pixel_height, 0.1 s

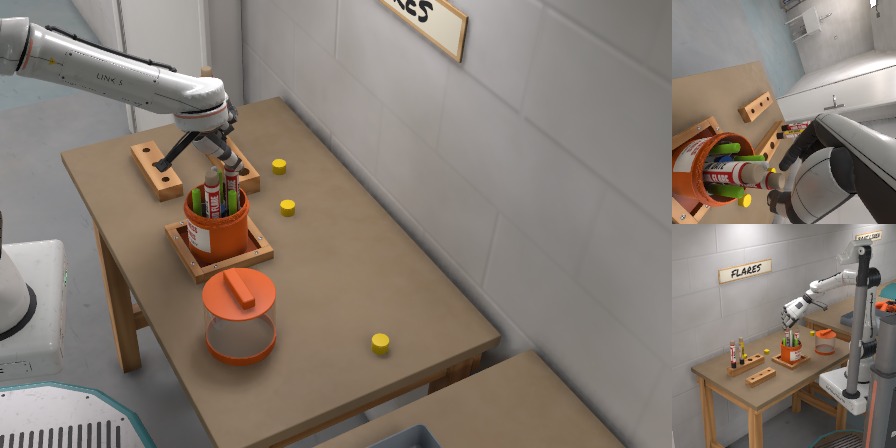R -165 971 1330, 44 85 30, -58 1 82, 20, tips 21 38 176, 22 95 178, 9 64 92, -15 60 81, -32 59 74. Camera 1192, 3 65 76, 100 -5 0

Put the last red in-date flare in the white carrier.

R227156221500500500506t500495500i499504500m500496508r500498505l502497508
